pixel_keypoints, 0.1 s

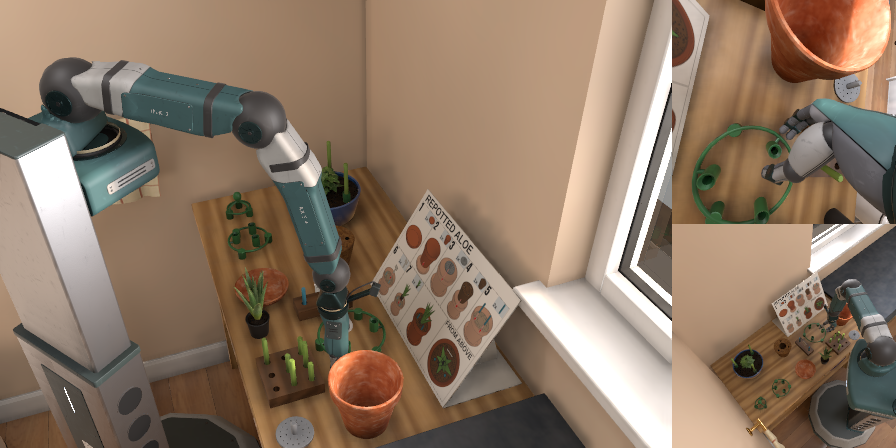R 21 269 1492, 16 29 94, -16 95 -26, 57, tips 15 11 125, 21 83 125, 4 83 125. Base. Camera 1164, -3 -80 -60

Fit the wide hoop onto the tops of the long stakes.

R500674507511661506506707507t500500500i500501500m500500500 B500500500
